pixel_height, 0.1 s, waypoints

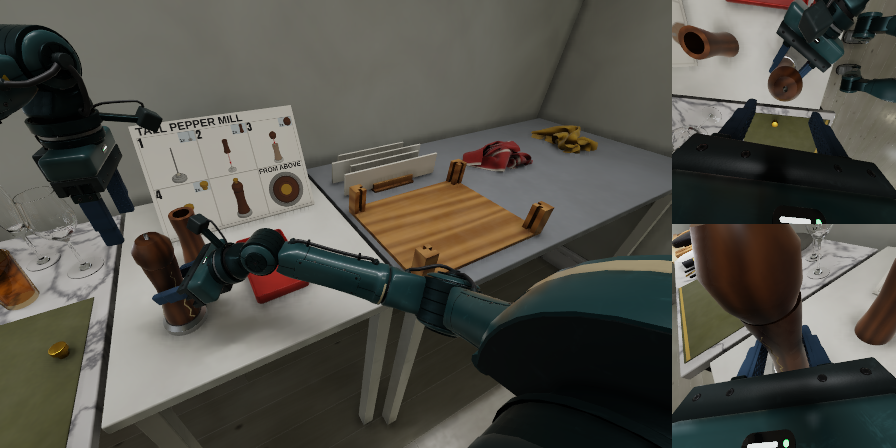R -305 416 363, -90 44 3, 4 0 100, 45. L -321 258 352, 0 100 -1, 35 -1 -94, 74. Base. Camera 511, 0 60 80, 100 0 0

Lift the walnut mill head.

R169285094500500499490 L134221244500503500500 B500500500
